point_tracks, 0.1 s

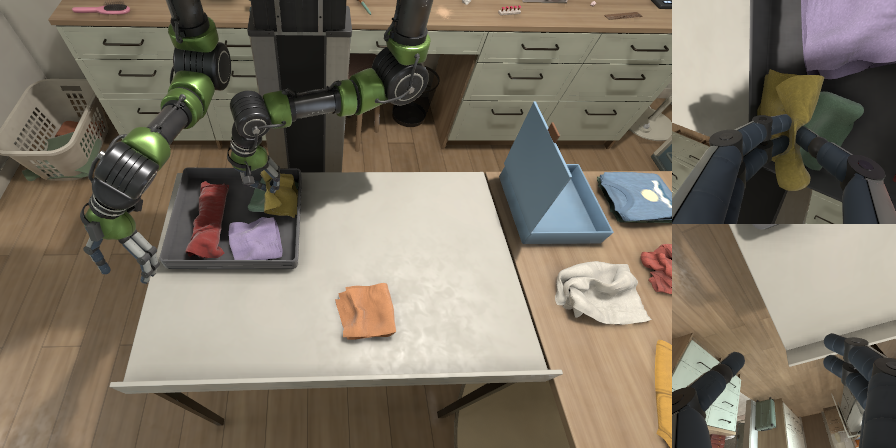R -423 94 770, -1 85 52, 99 10 -14, 77, tips 0 -48 145, 12 46 146, -12 46 146. L -168 -100 997, 35 50 79, -94 22 27, 1, tips 0 17 144, 12 -1 145, -12 1 145. Base. Camera 868, 3 -55 -83
0: (107.3, 218.3, 0.707)
1: (103.4, 266.7, 0.777)
2: (147.3, 272.3, 0.763)
3: (0.000, -0.048, 0.145)
4: (0.012, 0.046, 0.146)
5: (-0.012, 0.046, 0.146)
10: (246.1, 155.0, 0.902)
11: (266.9, 185.6, 0.999)
12: (274.0, 183.7, 0.994)
13: (0.000, 0.017, 0.144)
14: (0.012, -0.001, 0.145)
15: (-0.012, 0.001, 0.145)
base: (0.000, 0.000, 0.000)

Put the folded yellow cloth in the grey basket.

0: (107.5, 218.3, 0.707)
1: (103.4, 266.6, 0.777)
2: (147.5, 272.2, 0.763)
4: (0.012, 0.047, 0.146)
5: (-0.012, 0.047, 0.146)
10: (242.4, 157.3, 0.908)
11: (262.6, 187.7, 1.006)
12: (269.5, 186.0, 1.001)
13: (0.000, 0.006, 0.139)
14: (0.012, 0.005, 0.141)
15: (-0.012, 0.008, 0.141)
